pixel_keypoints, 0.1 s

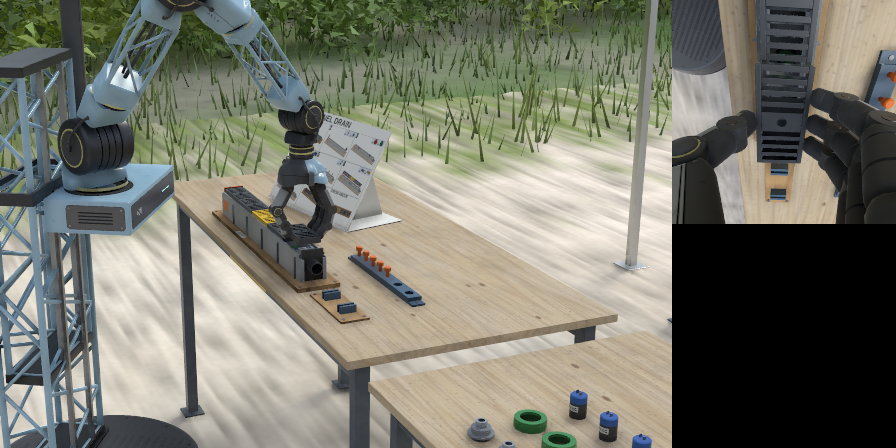R -81 8 2672, 0 95 30, 92 -12 37, 51, tips 0 -40 176, 30 34 178, 0 34 178, -30 33 178. Base. Camera 925, 0 -96 -30

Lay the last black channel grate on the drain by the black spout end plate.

R465433500455506501476502499t500515497i500492498m500494499r500491498 B500500500
